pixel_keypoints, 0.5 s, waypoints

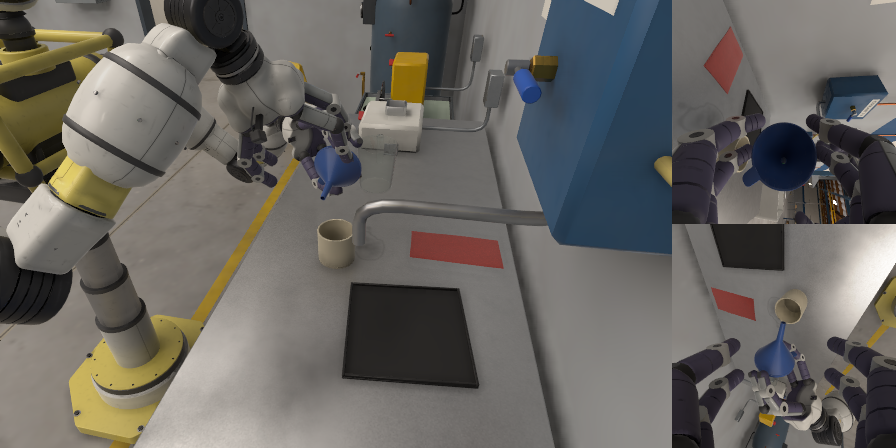R -63 -141 859, 37 47 80, -93 25 28, 145, tips 29 -85 235, 29 85 235, -29 85 235, -29 -85 235. L 22 -148 995, 58 55 -60, -1 -74 -68, 66, tips 29 48 233, 29 -43 233, -29 -64 234, -29 66 235. Camera 661, -1 -81 -58

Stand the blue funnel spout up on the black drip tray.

R456335524520378517446400531t500499500i500501500m500501500r500499500 L480379511510384517507428504t500501500i500501500m500513499r500486499
